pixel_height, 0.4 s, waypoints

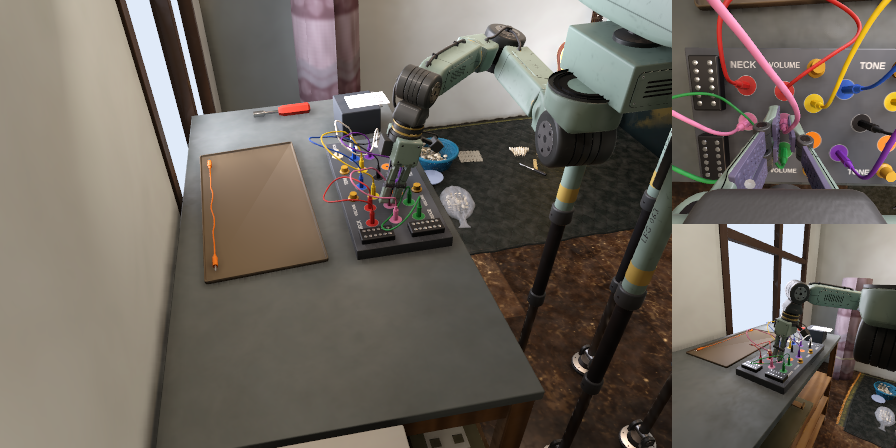R 82 671 927, -22 97 -5, -17 2 99, 10. Base. Camera 728, -3 63 78, 100 5 0

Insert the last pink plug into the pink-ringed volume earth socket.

R388193056500500500515
